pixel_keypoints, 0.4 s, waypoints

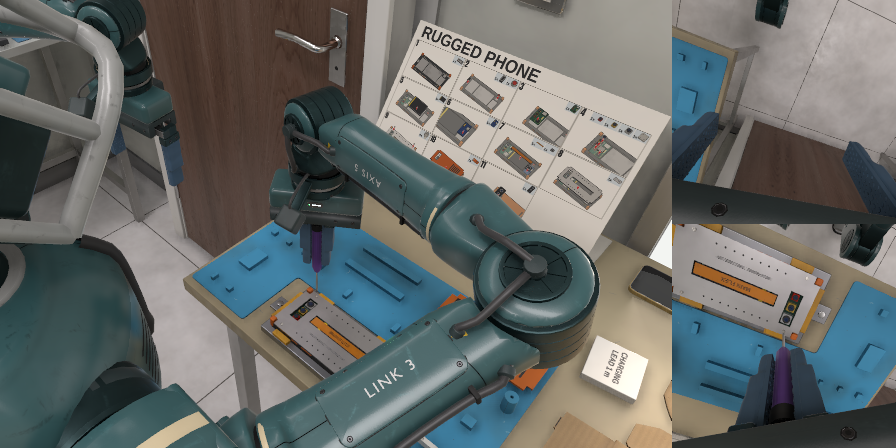R -25 39 751, -3 73 68, -99 -11 7, 14. L -275 -93 811, -4 72 69, -82 -42 38, 110. Base. Camera 1495, 3 -73 -68

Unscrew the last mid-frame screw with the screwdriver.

R481438500485548493476535506 L293293500 B500500500
